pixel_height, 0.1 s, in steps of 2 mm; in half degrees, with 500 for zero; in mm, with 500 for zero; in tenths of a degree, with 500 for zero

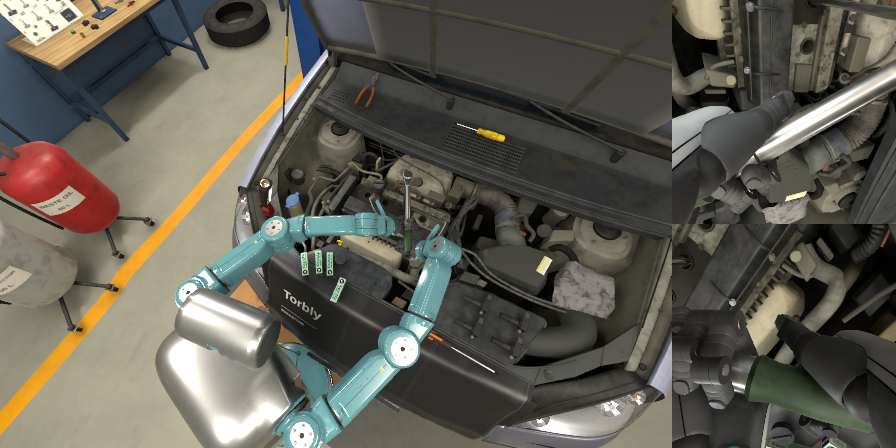R 122 967 455, -79 26 56, 23 97 -13, 0, tips 64 96 79, 22 41 78, 4 32 67. L 233 927 508, 97 -10 20, -10 -99 -2, 0, tips 64 -96 80, 22 -35 63, 5 -36 54. Base. Camera 2006, -6 88 48, 100 7 0

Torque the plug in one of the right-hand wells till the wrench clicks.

R391240520499501498500t500499500i500498492m501505489 L424219538501499499500t499500500i500497496m499495500 B500500500
